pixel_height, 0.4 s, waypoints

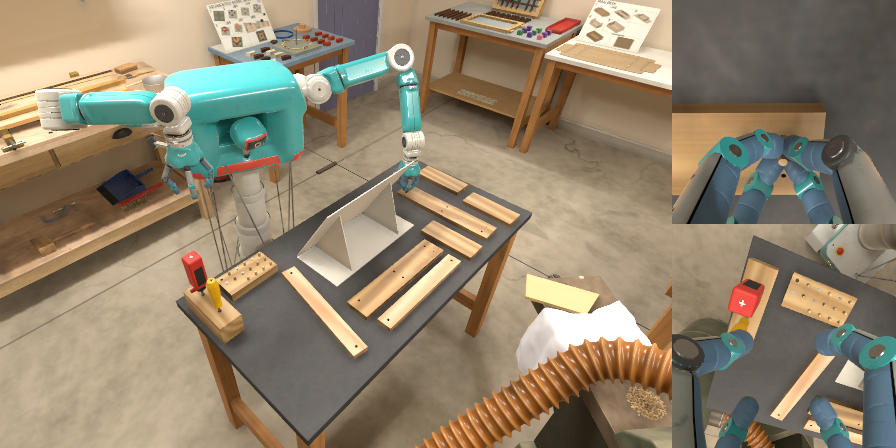R -356 618 866, 0 100 0, 93 0 38, 58, tips 0 -36 123, 35 0 123, 0 35 123, -35 0 123. L 290 992 1388, 1 100 1, -100 1 -1, 2, tips 0 7 122, 8 0 123, 0 -9 123, -8 0 123. Base. Camera 1033, 0 65 76, 100 -1 0

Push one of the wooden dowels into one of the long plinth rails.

R191186415500500500501t500500500i500500500m500500500r500500500 L405188035500500501498t499490494i482498488m498521486r520498487 B501500499
